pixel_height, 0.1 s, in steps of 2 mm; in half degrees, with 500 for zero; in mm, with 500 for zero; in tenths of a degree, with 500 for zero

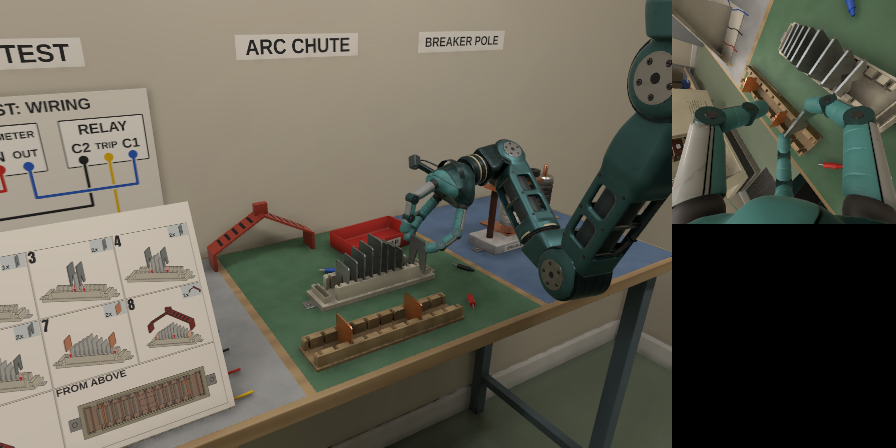R 146 366 837, -61 71 -35, 62 70 35, 51, tips 0 -30 150, 32 18 152, -30 18 152. Base. Camera 1361, 0 38 93, 100 1 0

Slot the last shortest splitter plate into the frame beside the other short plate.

R409231492501500500485t500500500i491494497m509494497 B500500500
